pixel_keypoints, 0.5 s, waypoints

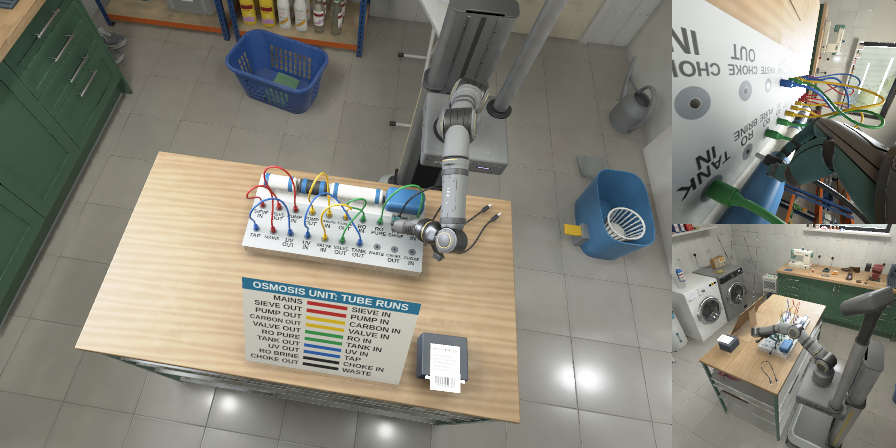R 189 -16 1246, -1 -37 93, -100 -2 -2, 2, tips 14 29 105, 13 50 106, 6 38 52. Base. Camera 1191, 2 -45 -89

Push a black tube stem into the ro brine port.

R569518502565494502561494502t500513496i502486496m500500500 B500500500
